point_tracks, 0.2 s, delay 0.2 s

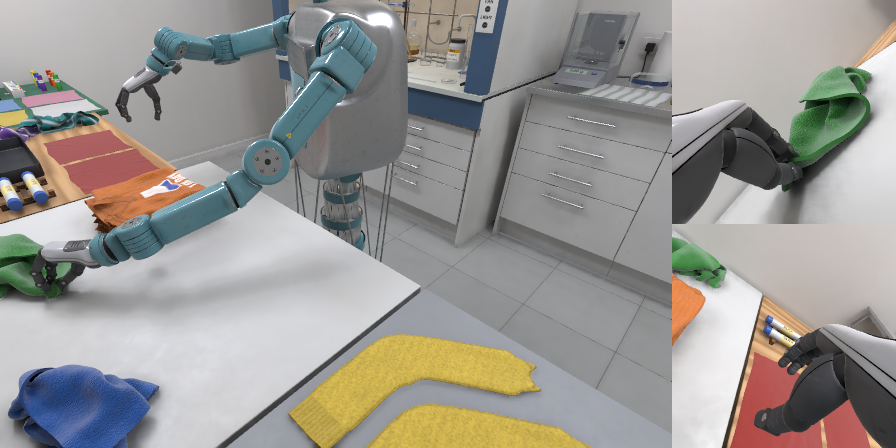R -566 -315 1128, -8 86 51, -91 15 -39, 60, tips 16 9 124, 21 84 125, 4 85 125. L -573 119 779, -57 74 35, 80 41 44, 1, tips 15 -34 125, 22 -50 125, 4 -50 126. Base. Camera 1364, 0 -84 -54
0: (134.0, 72.1, 1.067)
1: (156.7, 114.9, 1.144)
2: (126.4, 116.0, 1.113)
3: (0.016, 0.009, 0.124)
4: (0.021, 0.084, 0.125)
5: (0.004, 0.085, 0.125)
10: (71.0, 238.6, 0.737)
11: (57.2, 283.4, 0.784)
12: (45.7, 279.9, 0.775)
13: (0.015, -0.034, 0.125)
14: (0.022, -0.050, 0.125)
15: (0.004, -0.050, 0.126)
base: (0.000, 0.000, 0.000)

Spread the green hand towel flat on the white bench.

0: (134.0, 72.1, 1.067)
1: (156.6, 114.9, 1.143)
2: (126.4, 116.0, 1.112)
5: (0.004, 0.084, 0.125)
10: (71.5, 233.4, 0.730)
11: (57.2, 279.1, 0.776)
12: (46.0, 275.6, 0.767)
13: (0.016, -0.050, 0.120)
14: (0.021, -0.040, 0.121)
15: (0.004, -0.046, 0.124)
